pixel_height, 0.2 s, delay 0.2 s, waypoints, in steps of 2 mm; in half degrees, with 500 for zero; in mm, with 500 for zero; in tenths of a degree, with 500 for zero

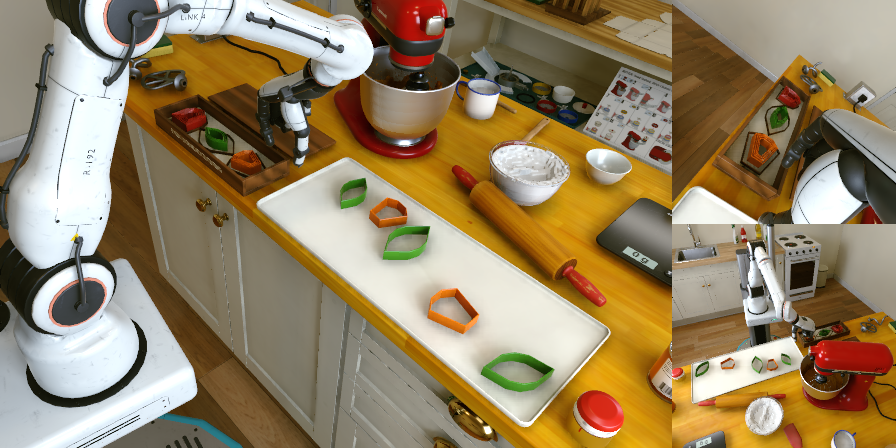R -70 654 960, 0 100 0, -68 1 73, 44, tips 21 21 177, 21 111 178, 9 62 105, -14 58 90, -30 55 81. Base. Camera 1649, 4 67 74, 100 -6 0

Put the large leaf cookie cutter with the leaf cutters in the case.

R332163492499499499501t500500500i500499500m500499500r500500503l500500502 B500500500
